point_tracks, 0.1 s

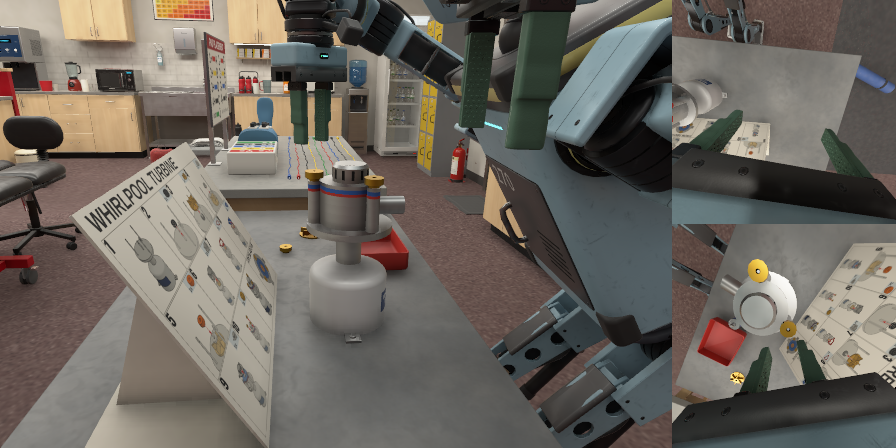R -36 -132 631, -1 95 32, -61 25 -75, 36. L 115 -76 311, -1 95 32, -4 32 -95, 110. Base. Camera 375, 1 -95 -32
0: (309.5, 45.0, 0.592)
1: (322.7, 131.5, 0.652)
2: (297.7, 135.1, 0.610)
10: (519.0, -74.8, 0.273)
11: (528.6, 128.9, 0.250)
12: (470.2, 111.8, 0.373)
base: (0.000, 0.000, 0.000)

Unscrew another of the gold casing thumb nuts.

0: (311.8, 51.9, 0.581)
1: (325.6, 139.4, 0.639)
2: (298.8, 143.3, 0.599)
10: (518.7, -74.7, 0.273)
11: (528.0, 129.0, 0.250)
12: (469.9, 111.6, 0.373)
